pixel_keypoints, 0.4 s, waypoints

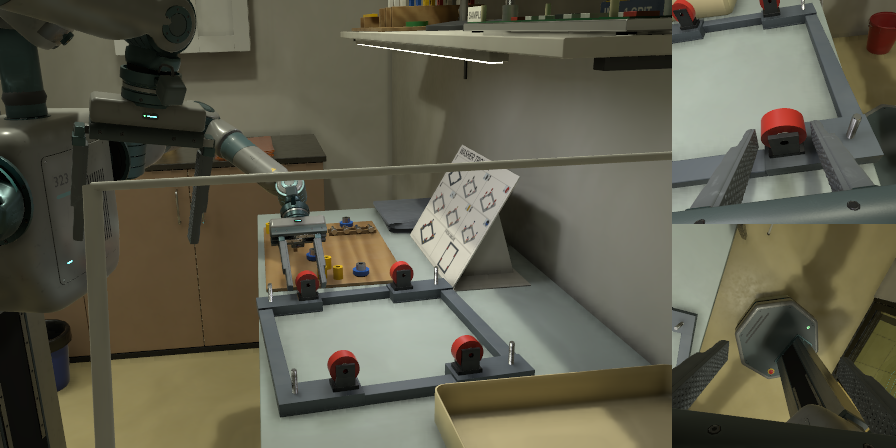R -249 8 817, -18 93 32, -92 -4 -39, 128. L -65 129 1433, 17 81 -57, -98 7 -18, 63. Base. Camera 594, -3 -96 -29

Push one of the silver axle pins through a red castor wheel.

R311370500361511500240505500 L462478495451546497488542497 B500500500
